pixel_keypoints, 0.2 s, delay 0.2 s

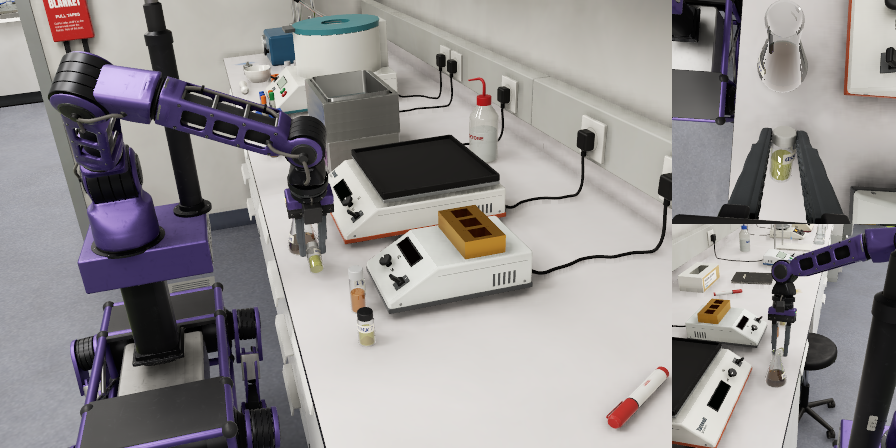R -44 45 1224, 2 73 68, 98 -15 13, 25. Camera 615, -9 -90 -44

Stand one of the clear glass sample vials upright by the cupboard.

R470477477470529498480527493
